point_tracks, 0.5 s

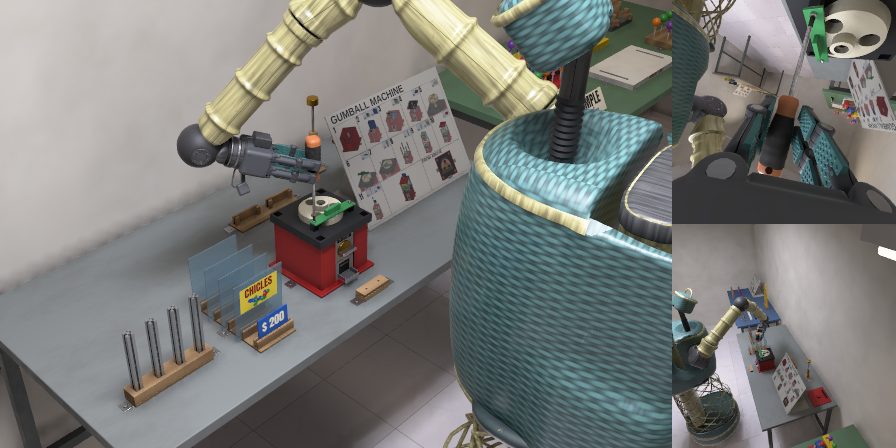R -59 -120 1786, 91 15 38, -25 -53 81, 32. Base. Camera 1191, 0 -83 -55
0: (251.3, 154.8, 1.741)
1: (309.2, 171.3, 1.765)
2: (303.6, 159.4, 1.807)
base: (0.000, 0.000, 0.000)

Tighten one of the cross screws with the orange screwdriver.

0: (255.2, 140.4, 1.796)
1: (304.2, 169.6, 1.776)
2: (310.3, 159.8, 1.810)
